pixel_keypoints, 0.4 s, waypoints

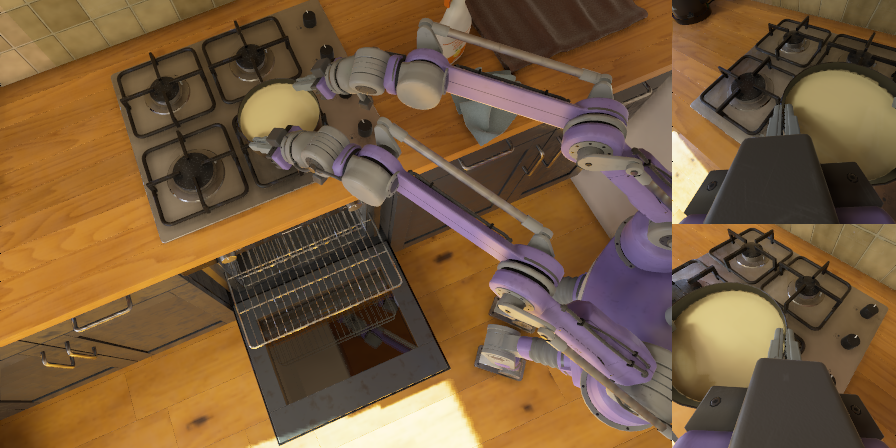R -81 -312 1108, -61 -12 79, 52 -81 27, 3. L -170 -172 1063, -64 -18 75, 52 -82 25, 3. Camera 1960, -6 -34 -94

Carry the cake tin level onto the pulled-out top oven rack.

R499298488465309490468301488 L455401489425391489421399490
